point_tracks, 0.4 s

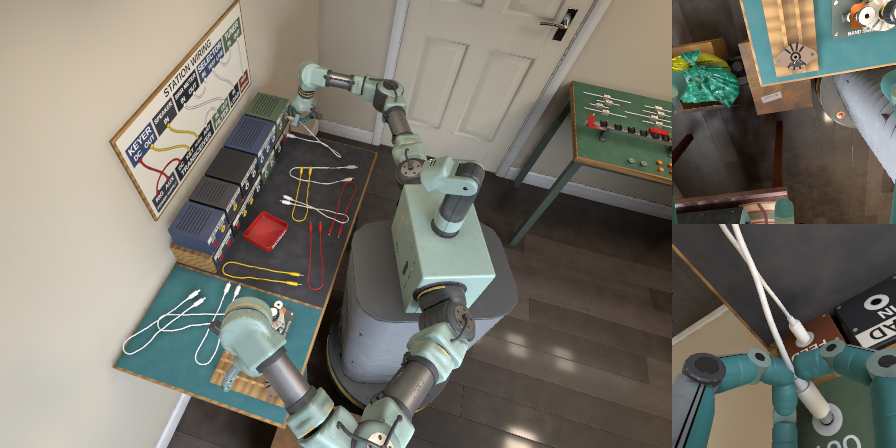R -147 -400 1573, -24 49 84, -95 4 -30, 1, tips 0 0 132, 12 9 132, -9 6 130. L -158 300 850, -5 56 83, -6 -83 55, 142, tips 0 82 147, 71 -41 147, -71 -41 147. Base. Camera 1190, 5 -56 -83
0: (303.1, 98.6, 1.472)
1: (300.4, 121.6, 1.576)
2: (295.1, 121.4, 1.569)
3: (0.000, 0.000, 0.132)
4: (0.012, 0.009, 0.132)
5: (-0.009, 0.006, 0.130)
10: (254.3, 346.7, 0.751)
11: (262.5, 326.6, 0.895)
12: (259.1, 404.8, 0.805)
13: (0.000, 0.082, 0.147)
14: (0.071, -0.041, 0.147)
15: (-0.071, -0.041, 0.147)
base: (0.000, 0.000, 0.000)

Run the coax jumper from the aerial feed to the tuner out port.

0: (302.1, 97.6, 1.471)
1: (300.1, 120.6, 1.575)
2: (293.5, 120.4, 1.567)
3: (0.000, 0.015, 0.118)
4: (-0.010, -0.006, 0.113)
5: (0.007, -0.004, 0.115)
10: (254.4, 346.8, 0.751)
11: (262.5, 326.6, 0.895)
12: (259.1, 404.8, 0.805)
